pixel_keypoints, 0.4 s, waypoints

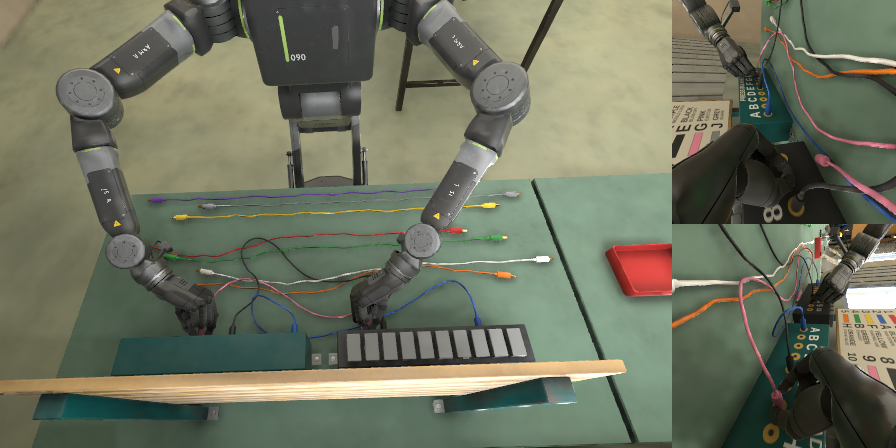R -293 232 739, 6 97 24, 100 -6 -1, 8, tips 15 31 124, 16 64 125, 7 43 69, -10 40 61, -21 39 55. L 70 220 734, 2 97 24, 100 -2 0, 0, tips 15 -41 123, 17 -52 126, 6 -44 68, -10 -42 60, -22 -41 55. Base. Camera 809, -3 -50 -87

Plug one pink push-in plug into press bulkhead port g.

R357563522362640522371639522t500504500i500497500m499500506r500500504l500500505 L532572500536651500527650500t500497499i500504499m500500499r500501499l501500499 B500500500
